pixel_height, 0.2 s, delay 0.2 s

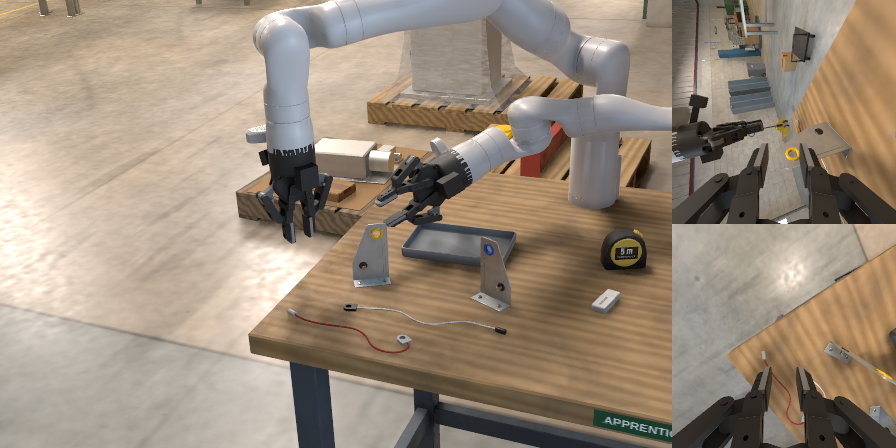R -104 616 1294, 0 100 1, 84 0 54, 28. L 56 643 1399, -86 29 -42, 31 95 2, 35. Camera 758, -3 43 90, 100 7 0

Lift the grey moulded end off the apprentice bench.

R284266083499479500500 L381216094499498505500
